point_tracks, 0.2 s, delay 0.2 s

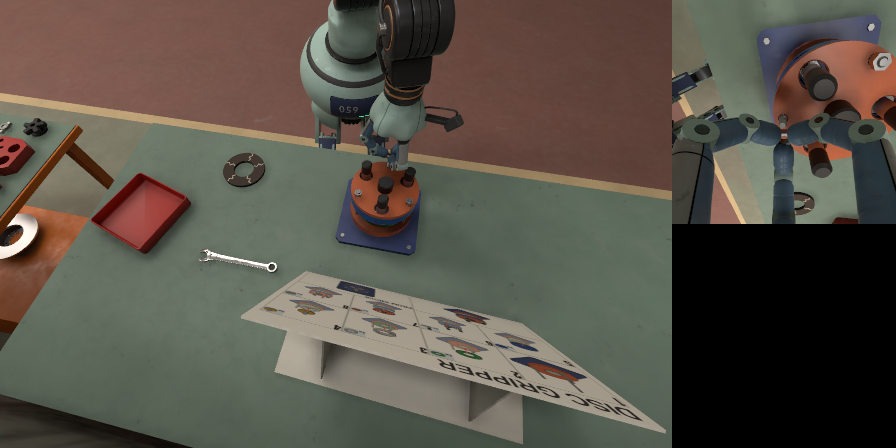R 106 -130 616, 2 48 88, -75 59 -30, 8, tips 0 -12 132, 10 6 132, -11 6 132. Base. Camera 614, -2 -48 -88
0: (398.6, 107.7, 0.510)
1: (393.9, 152.9, 0.620)
2: (384.0, 160.3, 0.612)
3: (0.000, -0.012, 0.132)
4: (0.010, 0.006, 0.132)
5: (-0.011, 0.006, 0.132)
base: (0.000, 0.000, 0.000)

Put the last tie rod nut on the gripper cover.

0: (397.9, 113.0, 0.519)
1: (392.1, 157.7, 0.627)
2: (385.0, 163.0, 0.621)
3: (0.000, -0.006, 0.128)
4: (0.001, 0.001, 0.125)
5: (-0.001, 0.001, 0.125)
